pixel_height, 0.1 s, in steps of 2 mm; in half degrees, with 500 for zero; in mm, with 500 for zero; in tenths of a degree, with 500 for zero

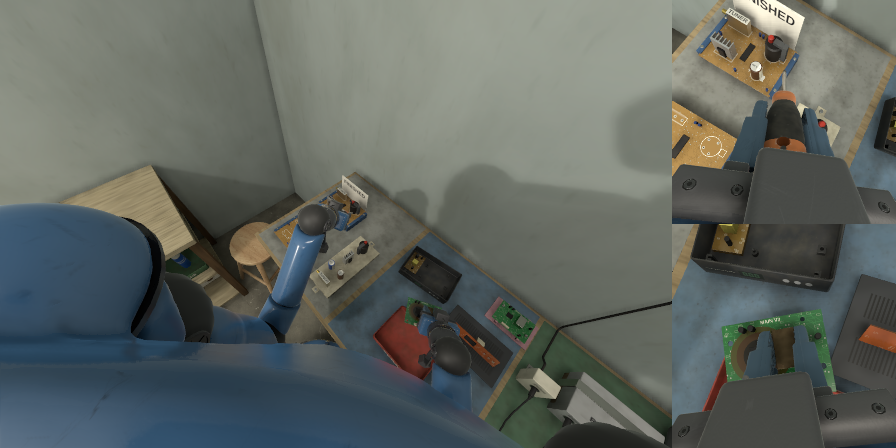R 298 743 168, 21 79 58, 94 0 -33, 21. L 19 595 441, 32 73 60, 89 0 -46, 33. Base. Camera 1622, 0 83 56, 100 0 0

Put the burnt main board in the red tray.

R423326438501487500494 L341214514500500500490 B500500500
